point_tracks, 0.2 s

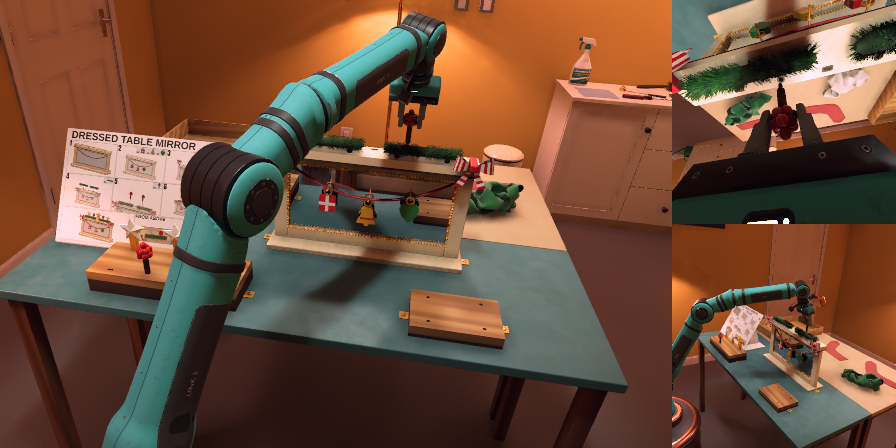R 179 -246 1196, 2 62 79, -99 -12 11, 34. Base. Camera 739, 5 -87 -50
0: (414.9, 78.7, 1.102)
1: (420.6, 122.0, 1.193)
2: (398.1, 119.8, 1.199)
base: (0.000, 0.000, 0.000)

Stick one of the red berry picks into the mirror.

0: (414.3, 78.4, 1.102)
1: (418.1, 121.6, 1.193)
2: (399.5, 119.7, 1.199)
